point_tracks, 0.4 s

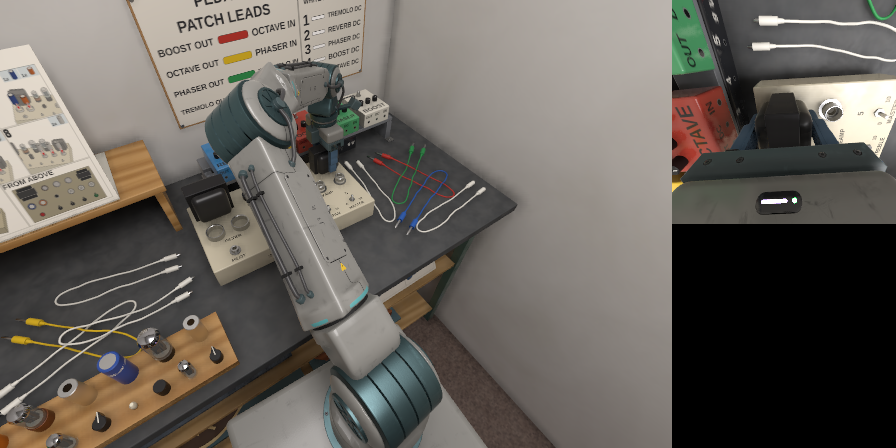R -30 -176 902, 0 64 76, 54 64 -54, 64. Base. Head -30 50. Camera 666, 0 -64 -76
0: (323.0, 120.3, 0.810)
1: (316.3, 150.9, 0.925)
2: (332.4, 167.4, 0.879)
base: (0.000, 0.000, 0.000)
head: (-0.522, 0.866)

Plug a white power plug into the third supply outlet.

0: (328.4, 121.0, 0.795)
1: (321.8, 152.6, 0.907)
2: (336.6, 167.7, 0.867)
base: (0.000, 0.000, -0.001)
